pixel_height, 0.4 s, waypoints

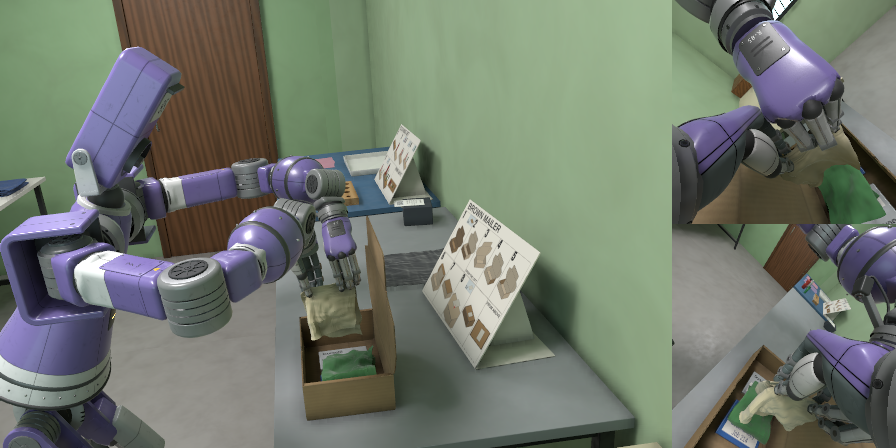R -110 538 1158, 14 99 3, -10 -1 99, 0, tips 14 37 125, 22 49 125, 3 50 126, -13 48 122. L -33 537 1165, 14 99 0, -10 1 99, 0, tips 14 -36 125, 22 -51 126, 4 -52 126, -12 -47 122. Base. Camera 779, -3 33 95, 100 9 0

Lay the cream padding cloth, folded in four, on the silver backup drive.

R314310201500501500500t505535483i496480489m502489494r500499500 L352305201500501500499t504465483i497520490m501510494r500499500 B500500500
